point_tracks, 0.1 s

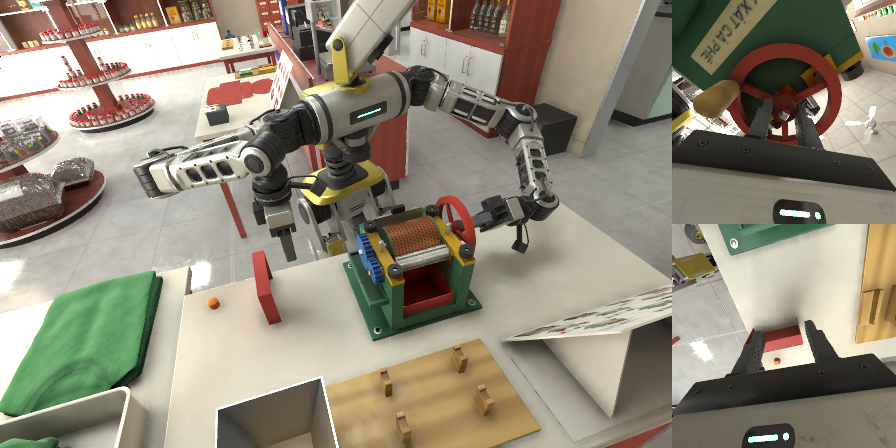R -99 43 682, 11 77 63, 25 59 -77, 56. L 284 5 751, -96 24 -13, 7 -24 -97, 32. Base. Camera 661, -11 -77 -63
0: (274.2, 196.5, 0.607)
1: (284.9, 232.5, 0.712)
2: (290.0, 256.1, 0.653)
10: (505.8, 212.6, 0.767)
11: (463.9, 222.4, 0.726)
12: (454.1, 227.7, 0.776)
base: (0.000, 0.000, 0.000)

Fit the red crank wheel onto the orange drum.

0: (274.1, 196.4, 0.607)
1: (284.8, 232.5, 0.712)
2: (289.9, 256.0, 0.653)
10: (503.6, 213.0, 0.766)
11: (458.5, 224.3, 0.740)
12: (454.8, 226.3, 0.760)
